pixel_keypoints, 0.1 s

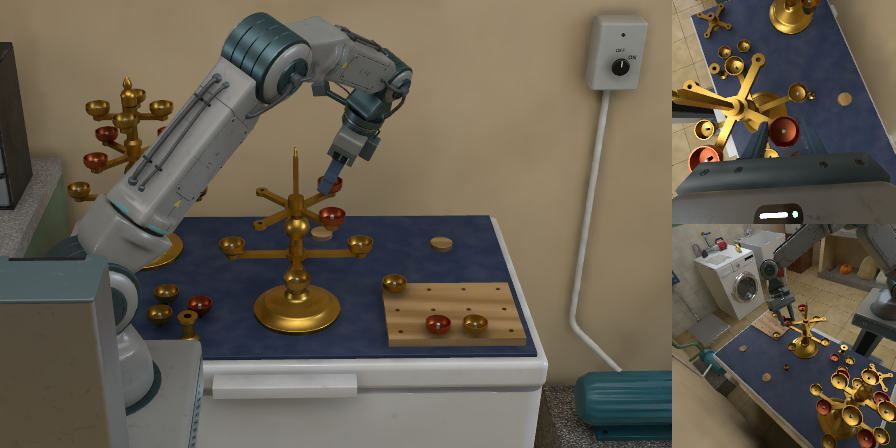R -12 -76 1727, -42 74 53, 25 -47 85, 43. Base. Camera 1019, 1 -87 -49

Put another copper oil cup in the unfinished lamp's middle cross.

R521352500486447497497420503 B500500500
